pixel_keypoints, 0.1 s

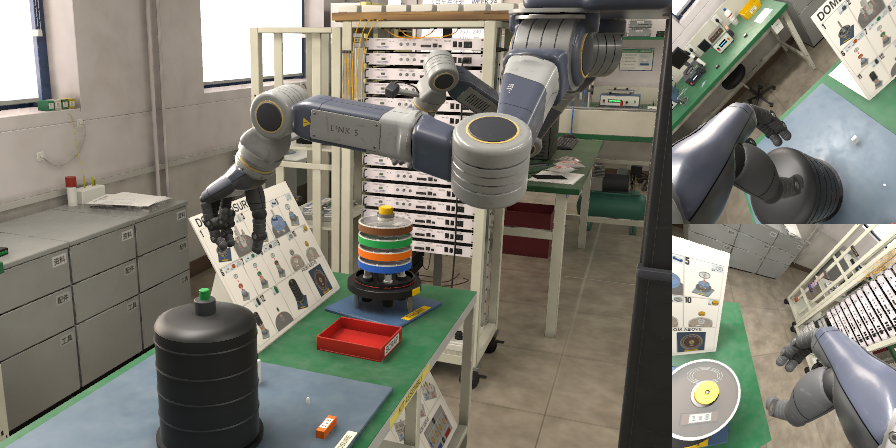R 157 -144 1664, 0 97 25, -43 -23 87, 40, tips 15 19 124, 24 74 125, 6 75 125, -10 40 66, -21 39 60. L -148 29 1127, 5 96 26, 82 10 -56, 46, tips 15 -16 124, 24 -77 125, 7 -77 125, -10 -40 66, -21 -39 60. Base. Camera 611, 0 -97 -25

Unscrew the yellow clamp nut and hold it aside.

R558342484562425484552418486t500500500i500500500m500500500r500500500l499500500 L411408521433524517404514525t500500500i500500500m500500500r500500500l501500499 B500500500
